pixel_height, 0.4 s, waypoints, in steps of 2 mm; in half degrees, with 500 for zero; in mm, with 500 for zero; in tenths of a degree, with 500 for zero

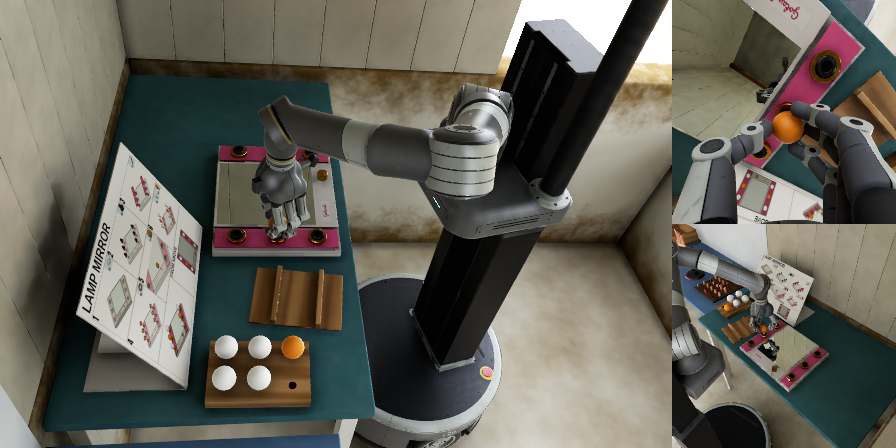R -28 992 919, -1 100 0, 60 1 -80, 41, tips 0 -27 175, 30 17 175, 0 38 180, -30 17 175. Base. Camera 1923, 8 73 68, 99 -11 0

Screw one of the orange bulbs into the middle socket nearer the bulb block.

R276215477500488499514t500489500i500516503m500502499r500515503 B500500500
